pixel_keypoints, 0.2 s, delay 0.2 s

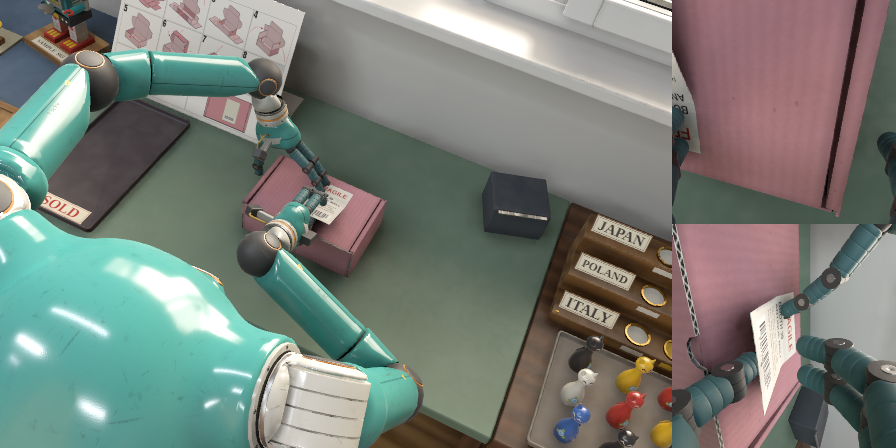R -42 -29 1298, 33 -32 89, 29 -86 -42, 24, tips 0 -24 146, 12 17 147, -12 17 147. L -94 -96 1406, 16 69 70, -88 -22 42, 126, tips 0 75 145, 12 -75 146, -12 -76 146. Base. Camera 1861, 11 -63 -77

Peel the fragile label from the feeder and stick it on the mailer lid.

R444523479467505480472478483t500508499i500500500m500500500 L441362505423420503481443509t500501500i500511504m500511503 B500500500
